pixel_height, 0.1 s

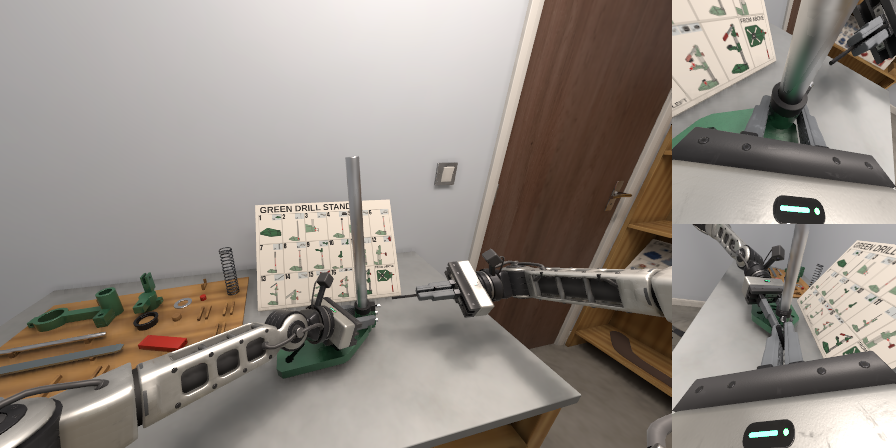R 194 322 415, -99 16 1, -6 -44 90, 4. L 64 389 420, 72 38 57, 63 -5 -77, 37. Base. Head -27 21. Camera 448, 0 35 94, 100 0 0

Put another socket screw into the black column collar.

R422292126500500500496 L361309075501500493463 B500500500
